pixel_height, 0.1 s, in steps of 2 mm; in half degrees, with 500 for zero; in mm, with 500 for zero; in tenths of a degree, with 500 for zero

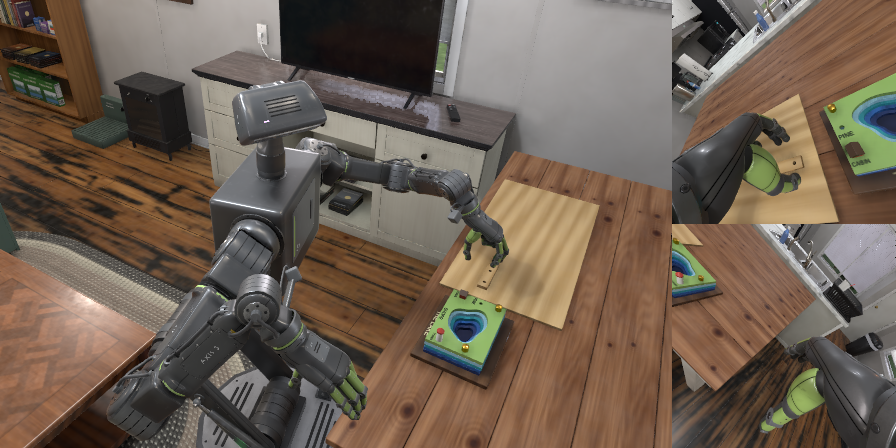R 1 743 547, -1 100 0, 96 1 -27, 96, tips 15 -12 123, 21 106 124, 4 106 125, -13 107 122, -28 104 102. L 407 864 1060, 0 100 -1, -95 0 31, 51, tips 15 -13 124, 24 -78 125, 6 -81 125, -10 -40 66, -21 -39 60. Base. Camera 1829, 1 58 81, 100 -2 0

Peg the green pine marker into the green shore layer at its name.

R325391543 L490246481500484500482t500491500i500509500m500512500r500500500l500500500 B500500500
